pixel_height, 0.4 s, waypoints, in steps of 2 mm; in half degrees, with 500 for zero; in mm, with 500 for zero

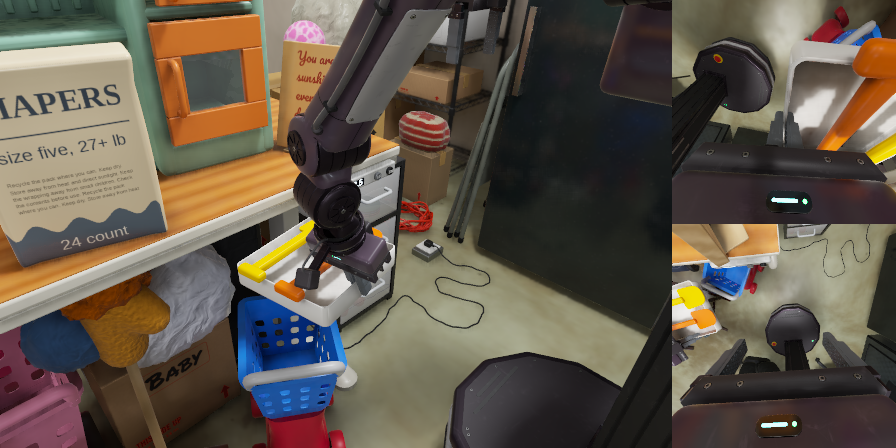R 250 166 860, 0 100 0, 73 0 68, 110. L 41 454 541, 25 93 28, -80 3 60, 3. Camera 1243, 0 53 85, 100 0 0

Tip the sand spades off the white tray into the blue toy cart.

R471051538500500500500 L356313351499471503498
